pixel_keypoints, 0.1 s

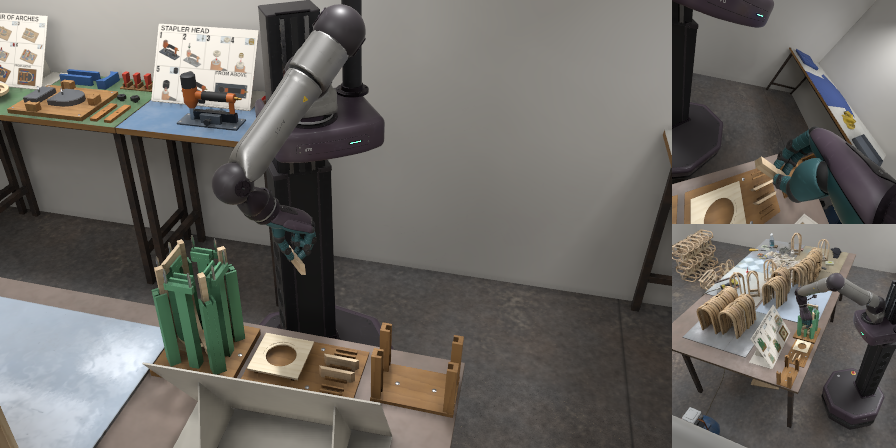R -85 60 1370, 4 84 55, 88 -29 37, 3, tips 15 38 125, 24 56 125, 6 56 125, -10 42 56, -22 41 52. Base. Camera 1086, -2 -83 -55

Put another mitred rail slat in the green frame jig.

R422435482424513485433511480t501514495i499494498m500493496r499501499l500500500 B500500500
